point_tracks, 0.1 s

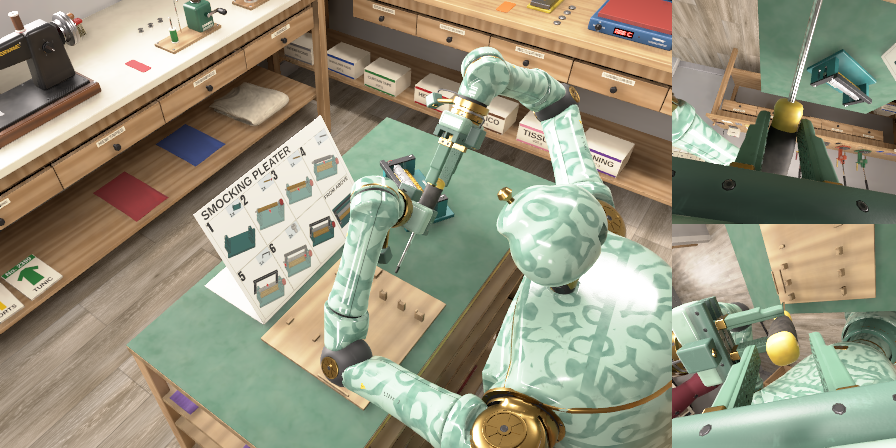R 195 -87 1117, -37 91 21, 52 1 86, 50. L 163 -18 1127, 49 7 87, -77 -43 47, 28. Base. Camera 1097, -4 -70 -71
0: (463.9, 117.8, 1.092)
1: (430.7, 175.9, 1.087)
2: (444.3, 178.8, 1.148)
10: (395.3, 207.7, 1.022)
11: (409.7, 208.2, 1.138)
12: (431.0, 218.8, 1.115)
base: (0.000, 0.000, 0.000)

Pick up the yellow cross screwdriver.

0: (458.6, 128.5, 1.096)
1: (425.3, 186.4, 1.091)
2: (439.2, 188.8, 1.151)
10: (395.4, 207.7, 1.022)
11: (415.9, 211.2, 1.131)
12: (424.8, 215.6, 1.122)
